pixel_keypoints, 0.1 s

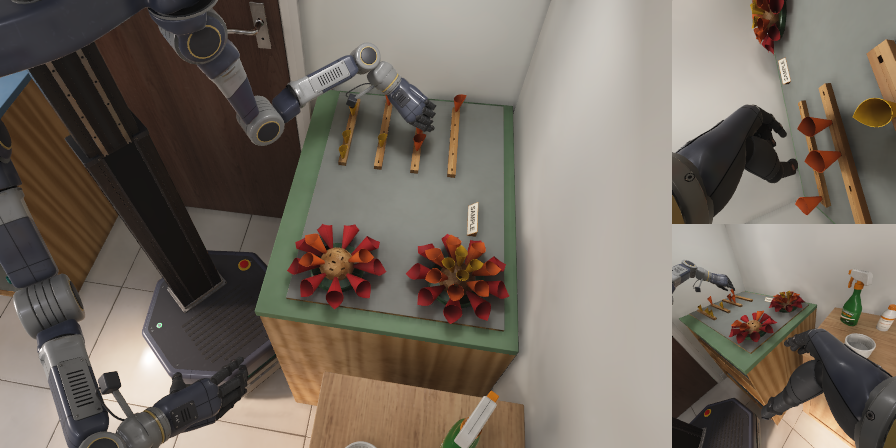R -233 269 909, -1 -17 99, 98 -21 -3, 96, tips 15 -12 123, 21 106 124, 4 106 125, -13 107 122, -28 104 102. L 240 -277 1326, 68 16 72, -36 -78 51, 24, tips 15 -20 124, 15 -74 125, 6 -43 74, -10 -40 66, -21 -39 60. Base. Camera 1066, -5 -56 -83

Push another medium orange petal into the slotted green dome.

R354769500342727500403708500 L574312523595326521601338525t500500500m500500499r500500500l500500500 B500500500
